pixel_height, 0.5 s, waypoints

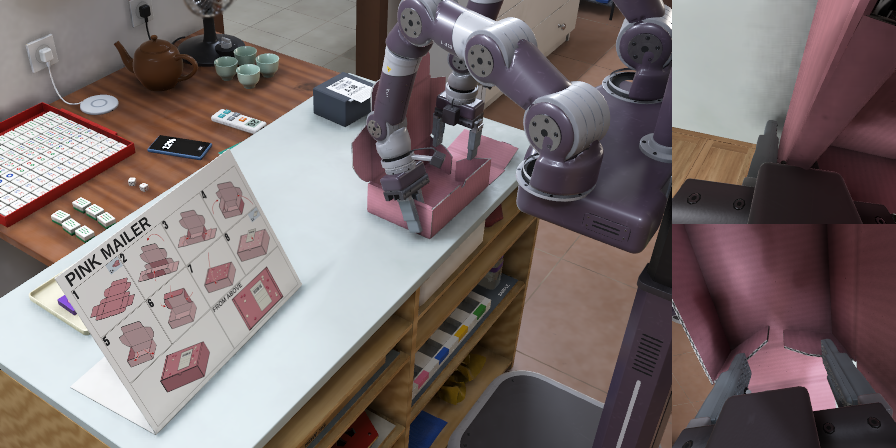R 261 993 1585, -2 100 1, -80 -2 60, 78. L 165 1048 1372, 31 90 -32, 62 7 78, 16. Base. Camera 1074, 0 61 79, 100 1 0

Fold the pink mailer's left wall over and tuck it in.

R456145080499506498501 L419230013495500497497 B500500500
